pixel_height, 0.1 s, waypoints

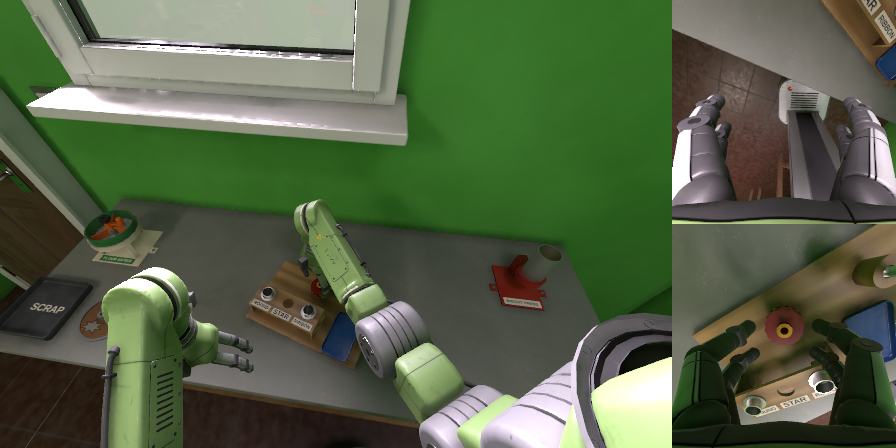R -48 728 460, 0 100 0, 62 0 -79, 62, tips 19 -39 147, 18 39 147, -18 39 147, -18 -39 147. L -246 601 183, 0 100 0, 98 0 22, 126, tips 18 74 147, 18 -74 147, -18 -74 147, -18 74 147. Base. Camera 803, 0 73 68, 100 0 0

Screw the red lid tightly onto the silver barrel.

R320285039500500500490t500505500i500495500m500495500r500505500 L209365202500500500500 B499500500
